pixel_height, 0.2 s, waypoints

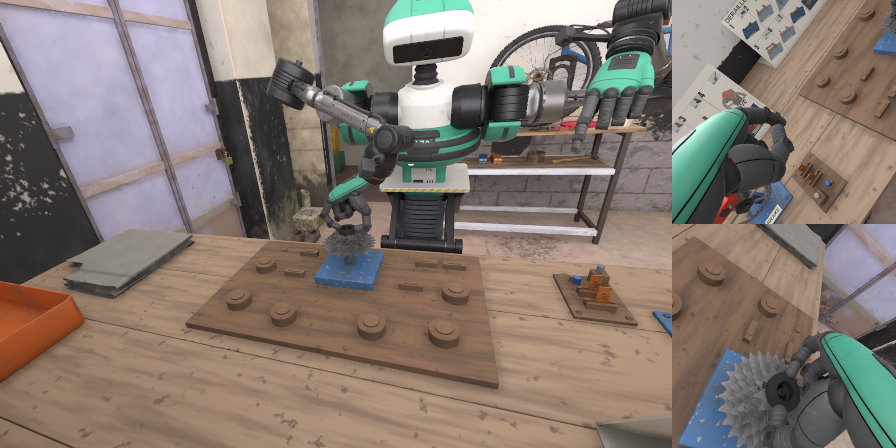R -4 305 600, 0 100 0, -90 1 43, 20, tips 17 23 107, 17 70 107, 6 45 63, -10 43 56, -22 42 51. L 440 140 554, -1 100 1, 67 0 74, 0, tips 33 -78 94, 29 -110 122, 6 -40 64, -10 -38 59, -22 -37 54. Base. Camera 421, -4 43 90, 100 10 0

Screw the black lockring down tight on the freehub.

R347231116500533500502t500499500i499501500m500500500r500500500l500499500 L591138281t500500500i500499500m500501500r500500501l500500500 B500500500
